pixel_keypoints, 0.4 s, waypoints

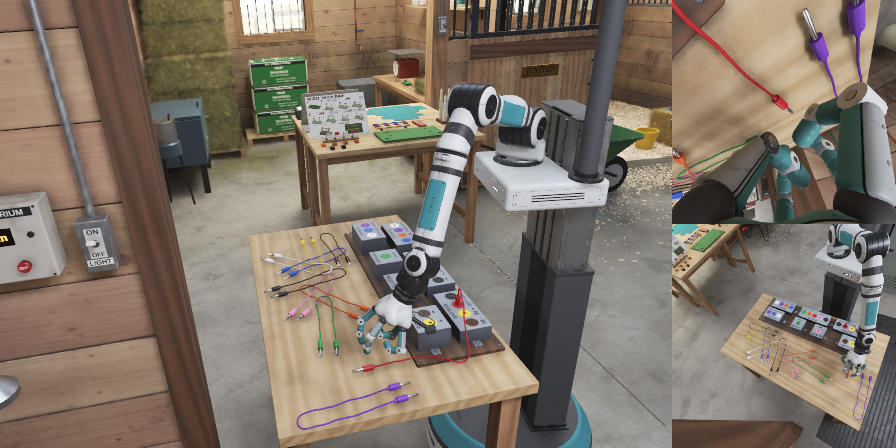R 100 314 1289, -43 86 26, -86 -31 -39, 49, tips 0 28 100, 26 -8 108, 20 28 147, -20 28 147, -26 -9 108. Base. Camera 891, -5 -91 -42

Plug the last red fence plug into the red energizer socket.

R564628505550689502527675498t500500500i501500500m500500500r500500500l500500501 B500500500
